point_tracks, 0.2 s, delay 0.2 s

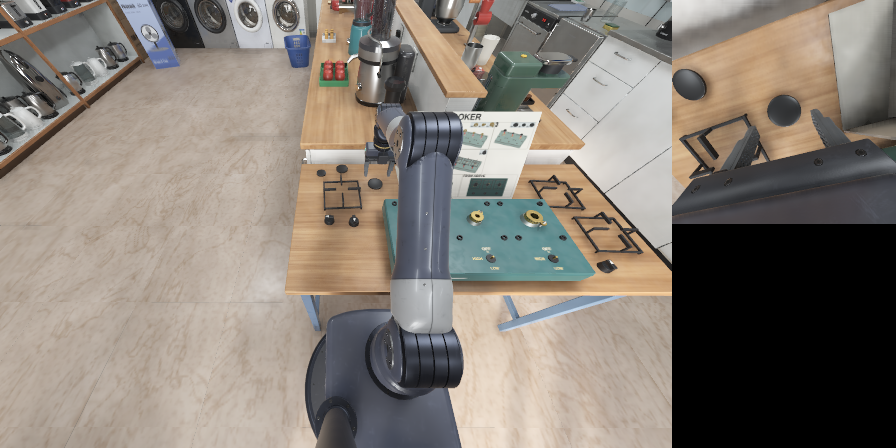R 158 -196 856, 0 57 82, 100 1 0, 76. Base. Head 0 55. Camera 655, 0 -57 -82
0: (381.8, 144.8, 0.757)
1: (363.8, 171.7, 0.856)
2: (388.9, 171.8, 0.856)
base: (0.000, 0.000, 0.000)
head: (-0.002, 0.959)

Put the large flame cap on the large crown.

0: (379.6, 156.0, 0.795)
1: (362.6, 180.4, 0.894)
2: (386.7, 180.6, 0.893)
head: (-0.001, 0.957)
